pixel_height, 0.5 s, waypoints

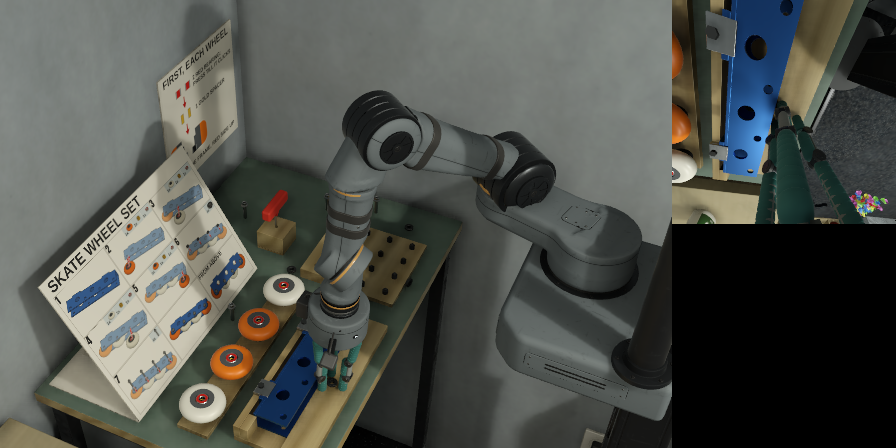R 8 1273 1043, -5 100 4, 84 2 55, 26. Base. Camera 1304, 1 66 75, 100 -1 0

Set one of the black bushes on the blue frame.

R331378032499499501474 B500500500
